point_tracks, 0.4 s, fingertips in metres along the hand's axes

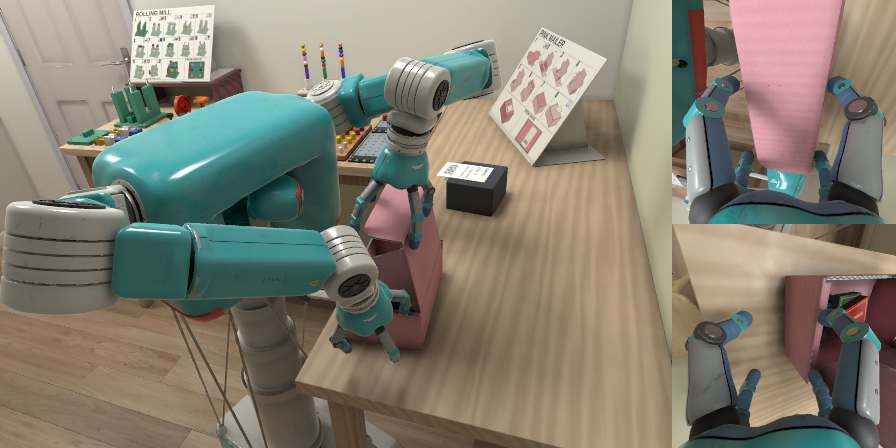R 61 162 751, 25 54 81, 84 -54 10, 91, tips 0 -52 123, 54 0 123, 0 52 123, -51 0 123. L 89 -10 774, -9 81 58, 90 -18 40, 117, tips 0 65 123, 66 0 123, 0 -65 124, -65 0 124. Base. Camera 609, -11 -84 -52
0: (357.9, 295.0, 0.655)
1: (344.4, 347.5, 0.746)
2: (403.5, 307.6, 0.757)
3 thumb: (0.000, -0.052, 0.123)
4 index: (0.054, 0.000, 0.123)
5 middle: (0.000, 0.052, 0.123)
6 ring: (-0.051, 0.000, 0.123)
10: (404.1, 149.5, 0.704)
11: (426.2, 209.4, 0.801)
12: (353.0, 224.7, 0.747)
13 thumb: (0.000, 0.065, 0.123)
14 index: (0.066, 0.000, 0.123)
15 middle: (0.000, -0.065, 0.124)
16 ring: (-0.065, 0.000, 0.124)
base: (0.000, 0.000, 0.000)

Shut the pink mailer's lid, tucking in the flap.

0: (358.0, 297.7, 0.661)
1: (344.6, 351.0, 0.750)
2: (402.5, 312.1, 0.762)
4 index: (0.044, 0.000, 0.124)
5 middle: (0.000, 0.050, 0.124)
6 ring: (-0.052, 0.000, 0.123)
10: (382.2, 155.0, 0.721)
11: (406.6, 212.9, 0.819)
12: (333.2, 228.3, 0.764)
13 thumb: (0.000, 0.066, 0.123)
15 middle: (0.000, -0.066, 0.123)
